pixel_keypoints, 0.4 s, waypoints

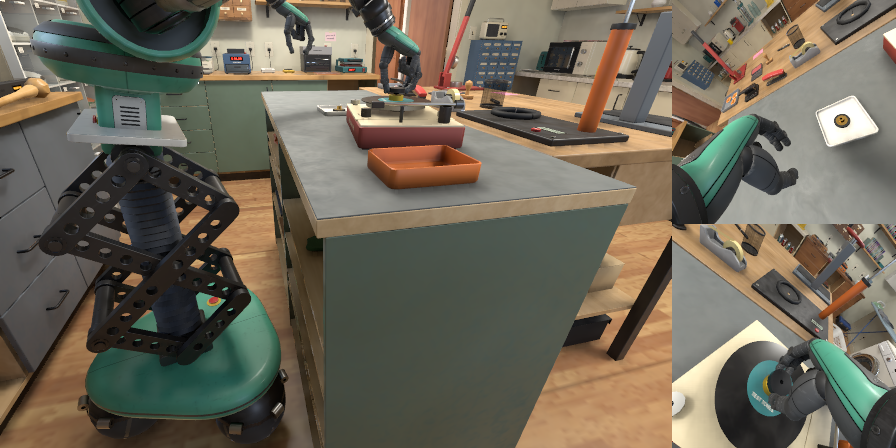R 154 -341 835, -2 88 47, 98 -9 20, 32, tips 17 20 124, 25 67 126, 7 67 125, -10 40 59, -21 41 54. L -122 -578 1107, -2 89 46, -88 20 -43, 35, tips 15 -22 124, 24 -72 125, 6 -72 125, -10 -40 66, -21 -39 60. Base. Camera 1057, 1 -88 -47

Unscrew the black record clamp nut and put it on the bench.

R566210495553293497568292494t500528492i497484495m499486495r500502497l500501498 L460175499453238498471239502t500500500i500500500m500500500r500501500l501500500 B500500500
